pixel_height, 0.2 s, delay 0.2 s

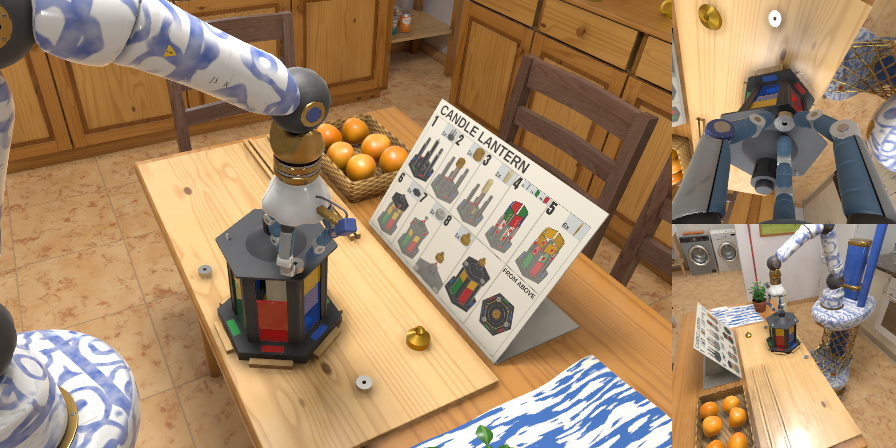R -44 547 629, -3 100 6, -96 -1 -27, 28, tips 0 -22 147, 19 10 146, -19 11 147. Base. Camera 763, 2 61 79, 100 -3 0

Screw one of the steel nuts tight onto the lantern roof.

R295259211500501500499t500502500i499500500m501499500
